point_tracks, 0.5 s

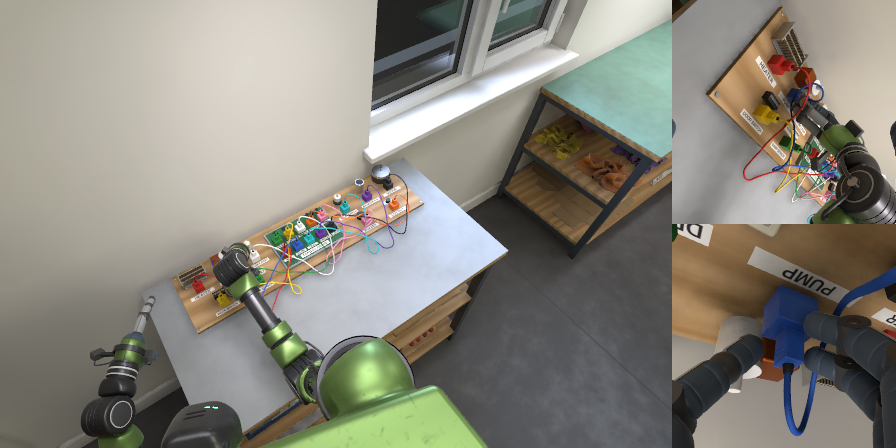R -348 138 1336, -43 32 84, -38 78 -50, 23, tips 0 -21 146, 12 20 147, -12 19 146. L -461 261 1028, -7 -24 97, 12 -97 -23, 126, tips 0 75 145, 12 -74 147, -12 -74 147. Base. Camera 1995, -2 -61 -79
0: (235.3, 256.3, 1.235)
1: (230.3, 260.3, 1.347)
2: (223.4, 271.5, 1.326)
3: (0.000, -0.021, 0.146)
4: (0.012, 0.020, 0.147)
5: (-0.012, 0.019, 0.146)
10: (129.2, 354.9, 0.912)
11: (149.6, 301.3, 1.011)
12: (148.4, 354.9, 1.044)
13: (0.000, 0.075, 0.145)
14: (0.012, -0.074, 0.147)
15: (-0.012, -0.074, 0.147)
base: (0.000, 0.000, 0.000)

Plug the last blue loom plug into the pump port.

0: (235.8, 248.4, 1.188)
1: (234.4, 253.8, 1.303)
2: (227.1, 265.2, 1.283)
10: (129.3, 354.9, 0.912)
11: (149.7, 301.3, 1.011)
12: (148.4, 354.9, 1.044)
15: (-0.012, -0.075, 0.147)
